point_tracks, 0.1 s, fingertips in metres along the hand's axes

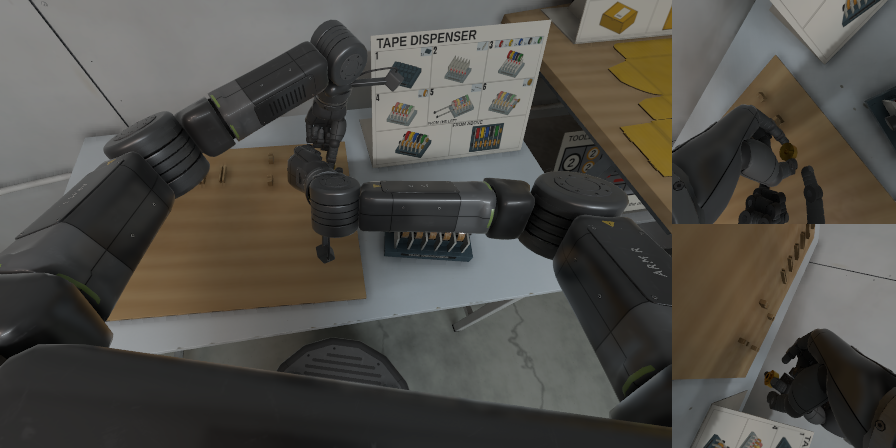R -25 -115 614, 38 -39 84, -92 -24 30, 30, tips 15 16 124, 15 78 125, 6 44 74, -10 40 66, -21 39 59. L -14 -131 637, -10 91 41, 12 42 -90, 11, tips 16 -29 124, 16 -65 125, 7 -45 63, -10 -42 56, -22 -41 52. Base. Head 7 58. Camera 621, 0 -50 -87
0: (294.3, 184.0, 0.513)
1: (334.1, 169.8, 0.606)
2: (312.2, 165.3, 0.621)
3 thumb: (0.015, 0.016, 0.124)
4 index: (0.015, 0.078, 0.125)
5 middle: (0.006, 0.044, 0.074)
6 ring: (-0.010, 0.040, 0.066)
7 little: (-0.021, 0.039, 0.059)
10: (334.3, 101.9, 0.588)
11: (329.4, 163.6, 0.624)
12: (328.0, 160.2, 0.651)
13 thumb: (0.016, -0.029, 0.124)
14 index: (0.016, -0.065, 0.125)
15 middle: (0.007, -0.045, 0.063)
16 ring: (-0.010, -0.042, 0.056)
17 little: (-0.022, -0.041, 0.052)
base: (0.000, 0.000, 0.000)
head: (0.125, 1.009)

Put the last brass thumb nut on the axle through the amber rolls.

0: (300.0, 181.1, 0.528)
1: (336.3, 167.6, 0.622)
2: (317.7, 163.8, 0.635)
3 thumb: (0.015, 0.020, 0.124)
4 index: (0.015, 0.074, 0.125)
10: (334.2, 101.9, 0.588)
11: (329.0, 163.0, 0.629)
12: (328.1, 160.8, 0.647)
13 thumb: (0.017, -0.043, 0.120)
14 index: (0.017, -0.051, 0.121)
head: (0.122, 1.008)
